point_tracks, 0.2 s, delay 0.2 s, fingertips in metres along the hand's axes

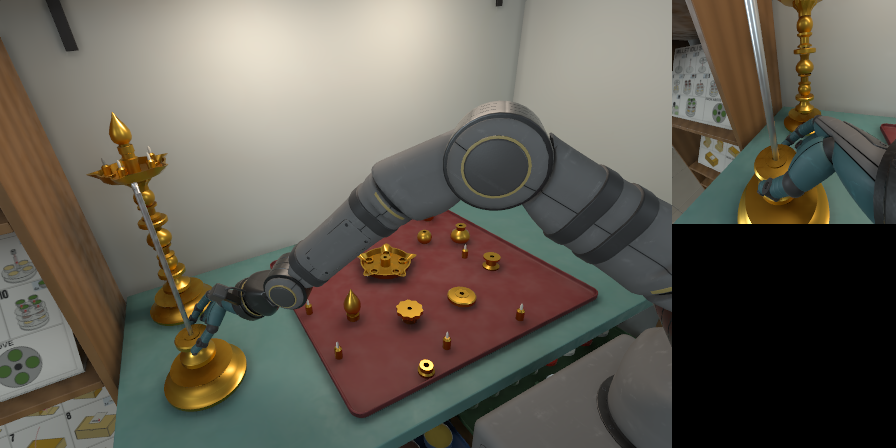R -235 183 604, -61 79 3, -46 -38 80, 34, tips 12 6 105, 13 68 105, 6 38 52. Base. Camera 1378, -10 -88 -47
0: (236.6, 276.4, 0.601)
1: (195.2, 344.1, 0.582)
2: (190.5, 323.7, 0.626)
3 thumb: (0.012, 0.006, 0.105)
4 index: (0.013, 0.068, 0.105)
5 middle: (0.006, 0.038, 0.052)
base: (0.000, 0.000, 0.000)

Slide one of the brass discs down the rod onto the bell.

0: (236.7, 276.3, 0.600)
1: (194.6, 341.2, 0.588)
2: (191.2, 326.2, 0.620)
3 thumb: (0.012, 0.010, 0.105)
4 index: (0.013, 0.064, 0.105)
